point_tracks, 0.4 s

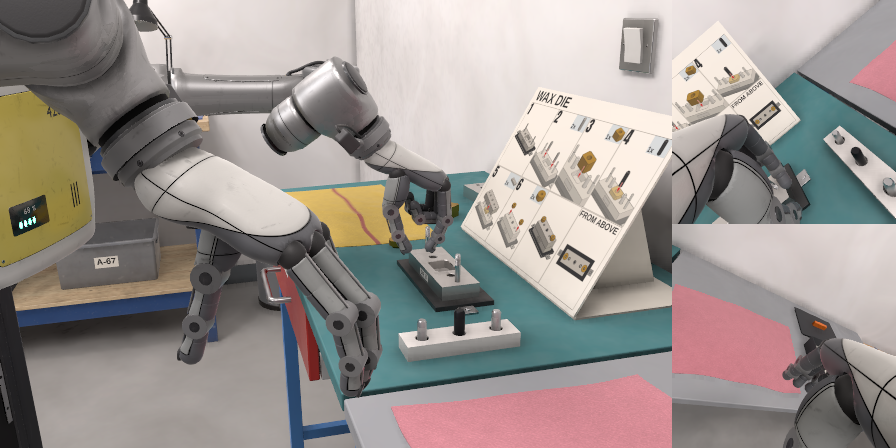R -42 87 472, 4 95 31, 96 5 -28, 104, tips 9 -10 133, 25 112 135, 7 113 135, -11 113 131. L 113 26 931, 3 95 31, -99 7 -10, 7, tips 16 -34 133, 17 -67 134, 7 -47 78, -11 -43 69. Base. Camera 1278, -4 -95 -31
0: (260.4, 180.8, 0.435)
1: (193.6, 340.4, 0.489)
2: (360.6, 358.3, 0.454)
3: (0.009, -0.010, 0.133)
4: (0.025, 0.112, 0.135)
5: (0.007, 0.113, 0.135)
6: (-0.011, 0.113, 0.131)
10: (418.0, 156.1, 0.893)
11: (407.9, 243.0, 0.929)
12: (427.3, 241.6, 0.932)
13: (0.016, -0.034, 0.133)
14: (0.017, -0.067, 0.134)
15: (0.007, -0.047, 0.078)
16: (-0.011, -0.043, 0.069)
base: (0.000, 0.000, 0.000)

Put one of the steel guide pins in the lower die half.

0: (260.0, 181.2, 0.435)
1: (193.3, 340.8, 0.489)
2: (360.4, 358.6, 0.454)
10: (420.9, 191.5, 0.817)
11: (408.3, 285.5, 0.851)
12: (433.1, 282.7, 0.856)
13: (0.015, -0.031, 0.135)
14: (0.016, -0.071, 0.136)
15: (0.007, -0.047, 0.080)
16: (-0.011, -0.043, 0.071)
